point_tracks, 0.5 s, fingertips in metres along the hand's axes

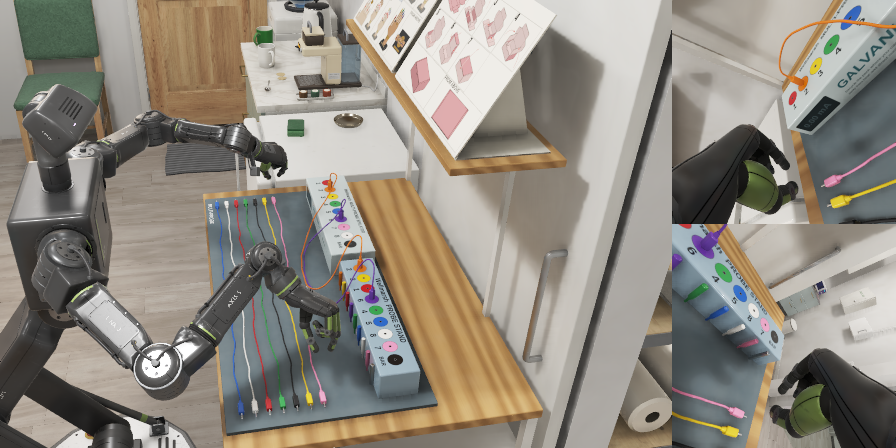R -27 254 1480, 9 99 12, 100 -8 -3, 7, tips 15 31 124, 16 63 126, 6 43 74, -10 41 66, -22 39 59. L -187 -149 2146, -9 51 85, -93 27 -26, 7, tips 15 -31 124, 16 -63 125, 6 -44 74, -10 -40 66, -21 -39 59. Base. Camera 1148, 2 -84 -54
0: (316.9, 288.7, 1.466)
1: (315.7, 345.4, 1.481)
2: (328.5, 344.4, 1.480)
3 thumb: (0.015, 0.031, 0.124)
4 index: (0.016, 0.063, 0.126)
5 middle: (0.006, 0.043, 0.074)
6 ring: (-0.010, 0.041, 0.066)
7 little: (-0.022, 0.039, 0.059)
10: (273.6, 149.8, 2.043)
11: (268.7, 174.9, 2.142)
12: (277.3, 172.6, 2.149)
13 thumb: (0.015, -0.031, 0.124)
14 index: (0.016, -0.063, 0.125)
15 middle: (0.006, -0.044, 0.074)
16 ring: (-0.010, -0.040, 0.066)
17 little: (-0.021, -0.039, 0.059)
base: (0.000, 0.000, 0.000)

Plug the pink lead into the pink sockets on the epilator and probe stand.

0: (315.1, 321.2, 1.509)
1: (315.3, 379.2, 1.492)
2: (327.8, 377.5, 1.496)
4 index: (0.015, 0.063, 0.126)
5 middle: (0.006, 0.043, 0.075)
6 ring: (-0.010, 0.040, 0.066)
10: (275.9, 173.7, 2.058)
11: (268.9, 188.2, 2.169)
12: (277.9, 187.4, 2.174)
14 index: (0.015, -0.063, 0.125)
15 middle: (0.006, -0.043, 0.073)
